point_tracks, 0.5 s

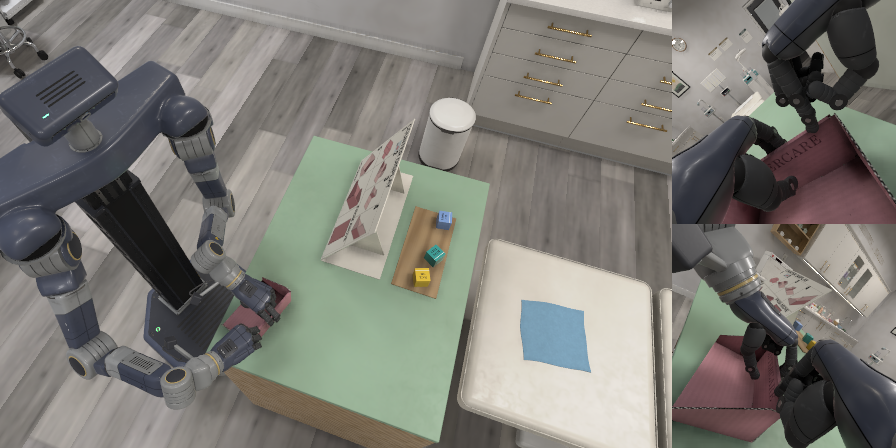R -227 293 1136, 25 14 96, 67 -74 -7, 0, tips 21 44 81, 17 52 126, 6 43 74, -10 41 66, -23 39 60. L -193 260 1195, 28 65 71, -79 -27 55, 19, tips 14 -32 124, 23 -66 124, 6 -67 125, -10 -42 57, -22 -42 52. Base. Camera 1209, 2 -52 -86
0: (226.5, 339.5, 1.021)
1: (246.5, 336.8, 1.136)
2: (251.4, 331.3, 1.135)
3: (0.021, 0.044, 0.081)
4: (0.017, 0.052, 0.126)
5: (0.006, 0.043, 0.074)
6: (-0.010, 0.041, 0.066)
7: (-0.023, 0.039, 0.060)
10: (247.4, 293.7, 1.110)
11: (260.7, 313.8, 1.206)
12: (270.7, 319.3, 1.184)
13: (0.014, -0.032, 0.124)
14: (0.023, -0.066, 0.124)
15: (0.006, -0.067, 0.125)
16: (-0.010, -0.042, 0.057)
17: (-0.022, -0.042, 0.052)
base: (0.000, 0.000, 0.000)

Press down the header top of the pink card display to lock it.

0: (230.3, 339.6, 1.039)
1: (248.1, 337.3, 1.155)
2: (253.1, 331.9, 1.154)
3: (0.022, 0.044, 0.081)
4: (0.017, 0.053, 0.126)
7: (-0.022, 0.038, 0.060)
10: (248.4, 294.2, 1.112)
11: (261.7, 314.6, 1.207)
12: (271.2, 319.8, 1.186)
13: (0.015, -0.033, 0.124)
14: (0.023, -0.063, 0.124)
15: (0.007, -0.066, 0.125)
16: (-0.010, -0.043, 0.056)
17: (-0.021, -0.041, 0.051)
